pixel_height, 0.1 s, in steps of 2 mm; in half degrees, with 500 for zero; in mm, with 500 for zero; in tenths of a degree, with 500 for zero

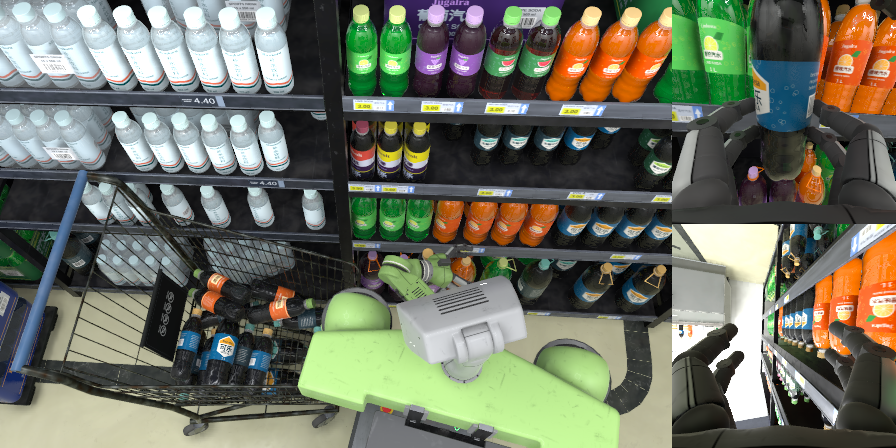R 310 1557 662, 90 39 17, -21 7 97, 102, tips 19 -59 146, 18 58 146, -18 58 146, -18 -59 147. L 196 1699 717, 16 -9 98, 98 -7 -16, 56, tips 18 36 146, 18 -36 146, -18 -36 146, -18 36 146. Base. Camera 2432, -5 88 47, 100 5 0

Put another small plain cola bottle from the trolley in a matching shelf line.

R472269437500500500501t500500500i500500500m500500500r500500500 L440281346484511516485t500464487i500551477m500550477r500450478 B500500500
